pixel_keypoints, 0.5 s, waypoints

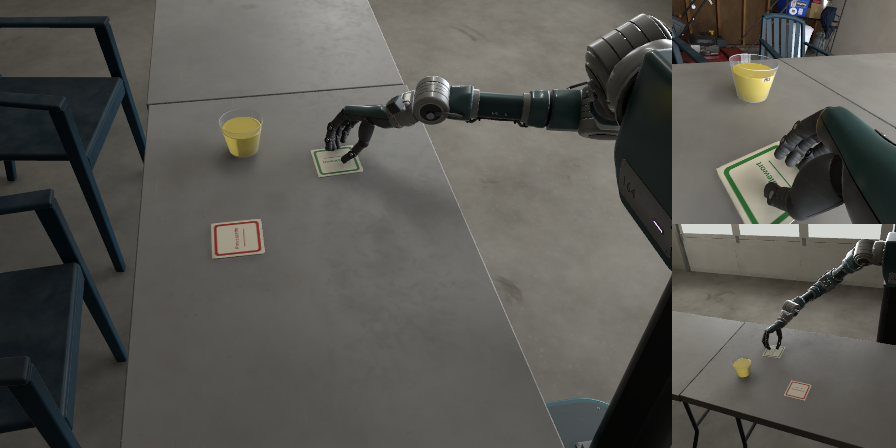R 6 -151 1422, -50 77 39, -71 -62 32, 26, tips 16 26 124, 21 67 125, 4 67 125, -13 68 122, -28 70 109. Camera 871, 0 -74 -68

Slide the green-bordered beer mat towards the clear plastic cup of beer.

R533311511512394511494371513t495499500i500500500m500499500r500500500l500500500
